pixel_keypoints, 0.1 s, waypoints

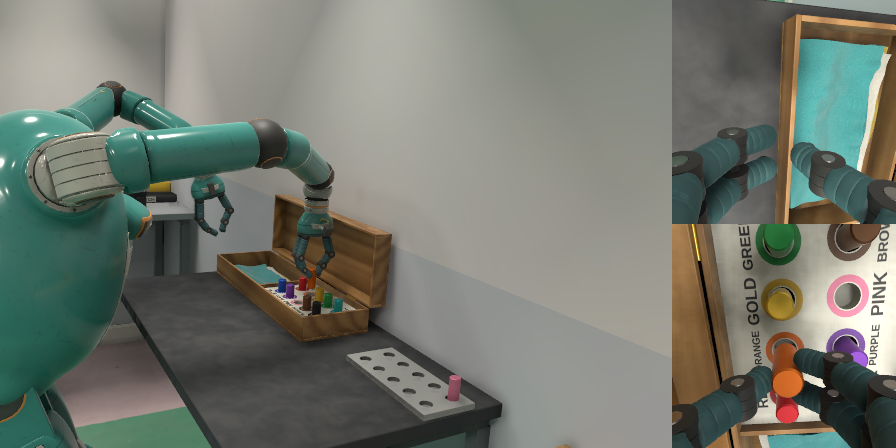R -57 113 1492, -7 98 20, -88 4 -48, 10, tips 0 -14 145, 12 14 147, -12 12 146. L -320 11 1651, 17 94 31, 86 -29 41, 8, tips 0 13 145, 12 -13 147, -12 -12 147. Base. Camera 508, 6 -98 -19

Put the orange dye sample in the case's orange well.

R479503503479574502472575505t500508497i500492497m500495498 L372442500388502501375507499t500500500i500500500m500500500 B500500501
